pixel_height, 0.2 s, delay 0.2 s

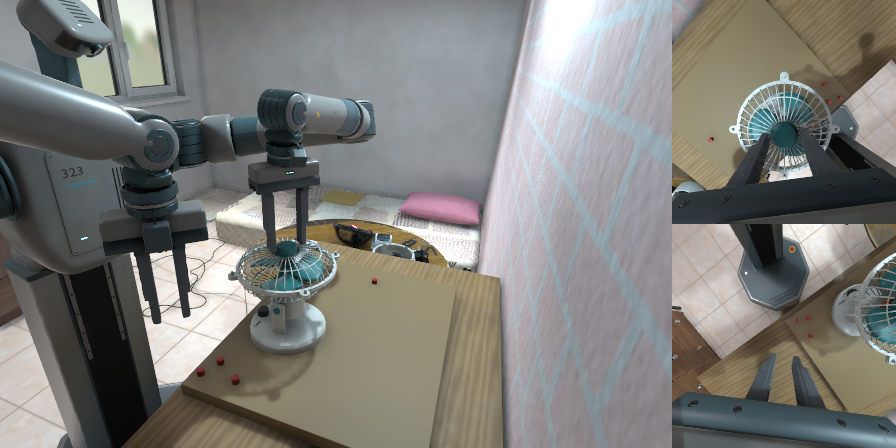R -242 369 479, 0 100 -1, 90 0 43, 30. L -90 357 699, 0 100 0, -84 1 -54, 56. Base. Camera 611, 1 41 91, 100 -3 0

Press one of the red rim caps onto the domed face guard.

R185332159501415500500 L314218282500481500500 B500500500
